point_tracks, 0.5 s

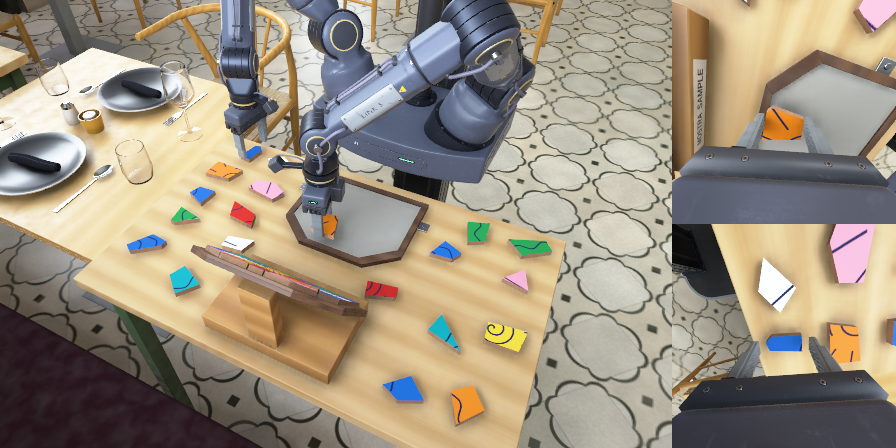R -210 -200 1232, 1 69 72, -56 60 -57, 70. L -28 -6 1026, 1 69 72, 25 -70 67, 55. Base. Camera 789, -1 -69 -72
0: (245.1, 102.3, 1.146)
1: (263.2, 134.8, 1.258)
2: (240.0, 153.0, 1.207)
10: (319.9, 176.7, 0.940)
11: (326.4, 208.0, 1.051)
12: (317.0, 232.8, 1.001)
base: (0.000, 0.000, 0.000)

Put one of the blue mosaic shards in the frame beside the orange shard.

0: (245.1, 102.3, 1.146)
1: (263.3, 134.8, 1.258)
2: (240.0, 153.0, 1.207)
10: (314.7, 176.0, 0.948)
11: (322.0, 208.9, 1.056)
12: (311.0, 229.6, 1.013)
